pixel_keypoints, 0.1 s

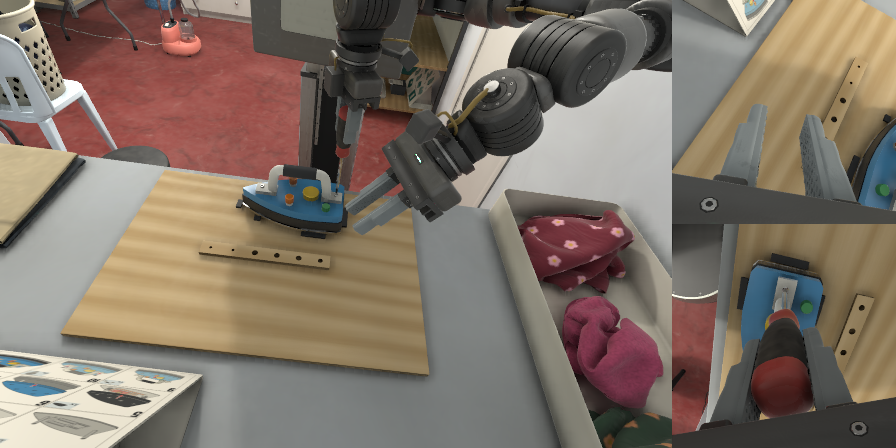R 18 -170 603, -11 65 76, 37 73 -57, 29. L 33 -11 451, -76 55 36, -26 -75 61, 26. Camera 1367, 11 -65 -75

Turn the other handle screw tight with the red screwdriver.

R519263502504358485513365519 L598406500
